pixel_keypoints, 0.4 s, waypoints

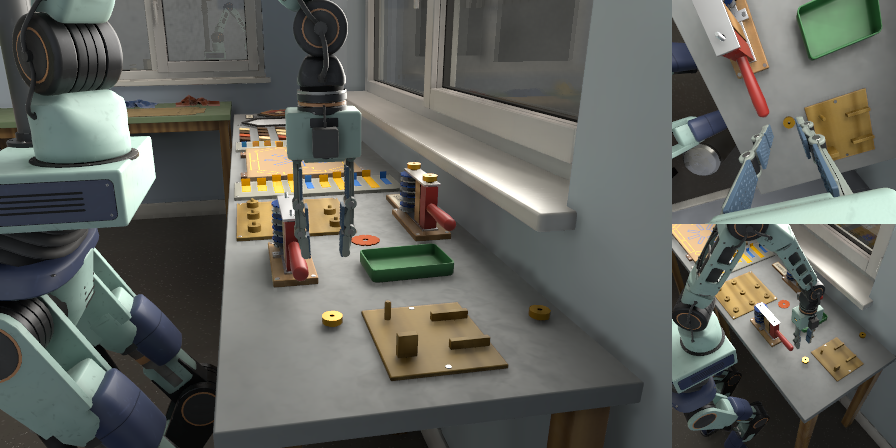R -15 23 773, 1 94 33, 99 -5 9, 41. Base. Camera 384, -1 -95 -33

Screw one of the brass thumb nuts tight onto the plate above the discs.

R492471498474595498515592496 B500500500
